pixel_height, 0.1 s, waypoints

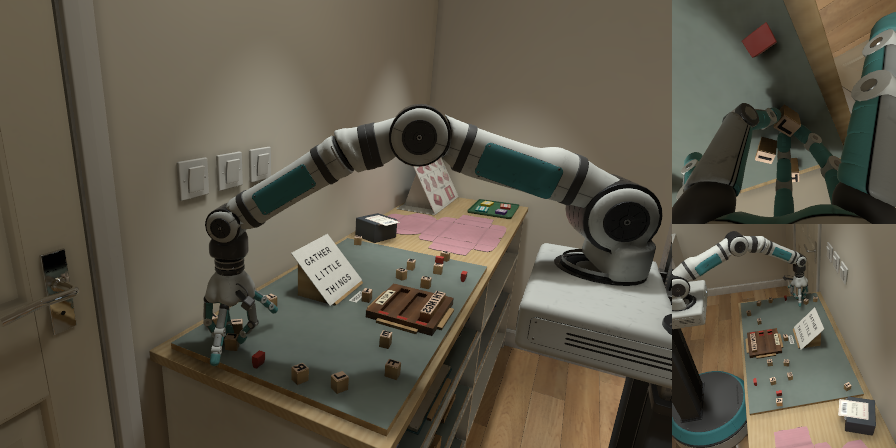R -207 521 859, 0 100 0, -93 0 37, 23, tips 0 -20 148, 113 -37 129, 11 17 148, -10 15 147, -112 -37 129. Base. Camera 566, 1 30 96, 100 -3 0

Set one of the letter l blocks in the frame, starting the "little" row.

R232334044500500499484t500503498i498501502m498496497r501499499l503501503 B500500500
